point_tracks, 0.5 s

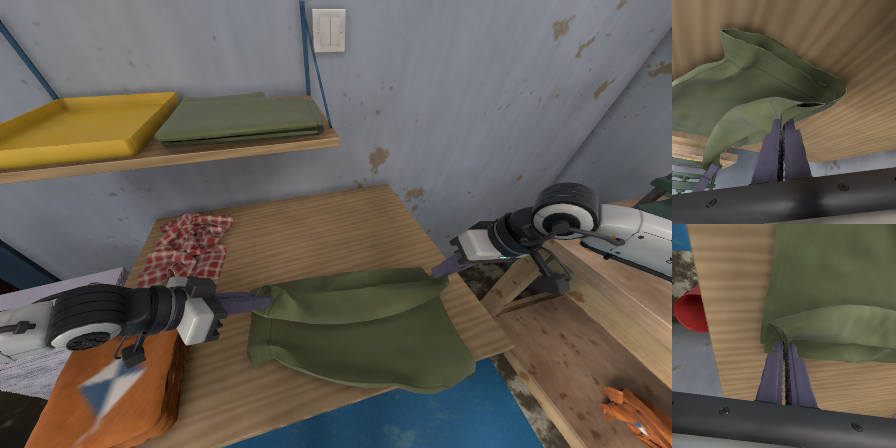R 241 111 518, -26 50 83, -96 0 -30, 5. L -158 165 485, 56 20 80, -74 -31 60, 4. Base. Head -6 43. Camera 1374, 0 -73 -68
0: (480.9, 250.3, 0.418)
1: (443.8, 270.5, 0.522)
2: (435.1, 271.1, 0.514)
10: (205.0, 304.2, 0.389)
11: (259.1, 296.5, 0.492)
12: (265.0, 302.1, 0.478)
base: (0.000, 0.000, 0.000)
head: (-0.099, 0.750)

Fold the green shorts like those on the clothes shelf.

0: (485.6, 279.5, 0.421)
1: (446.8, 295.6, 0.522)
2: (437.8, 296.5, 0.513)
10: (207.5, 326.5, 0.390)
11: (262.1, 315.2, 0.491)
12: (267.7, 322.8, 0.475)
